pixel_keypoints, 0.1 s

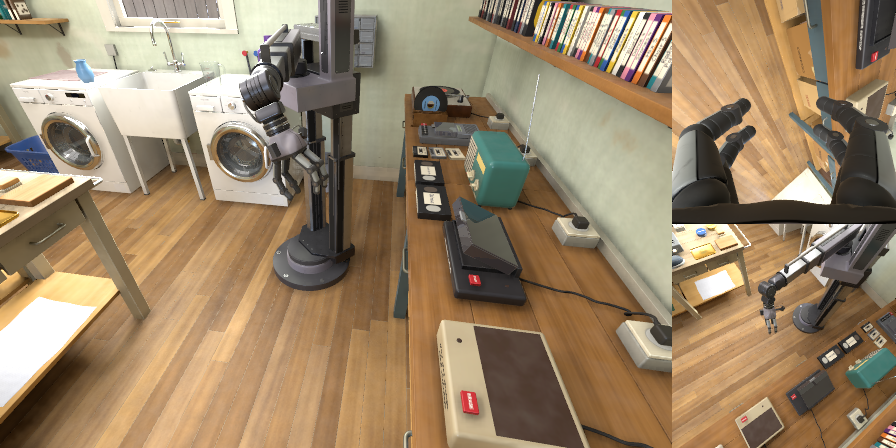R -76 -88 813, 38 86 35, 79 -11 -60, 73, tips 18 -45 146, 18 44 146, -18 44 146, -18 -44 147. Camera 610, 0 -81 -59

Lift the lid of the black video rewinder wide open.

R469375506476448505507433502t500500500i500501500m500501500r500499500
